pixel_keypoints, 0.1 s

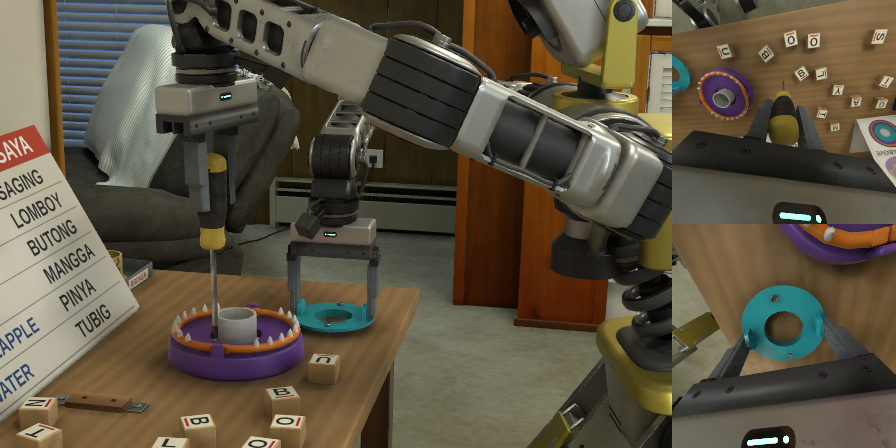R -4 111 1543, -1 97 25, -98 -6 18, 97. L -130 -30 1168, 2 97 23, -56 21 -81, 31. Base. Camera 522, 1 -97 -25

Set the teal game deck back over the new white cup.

R496455492532584493458577492 L371287500364462503389451497 B500500500
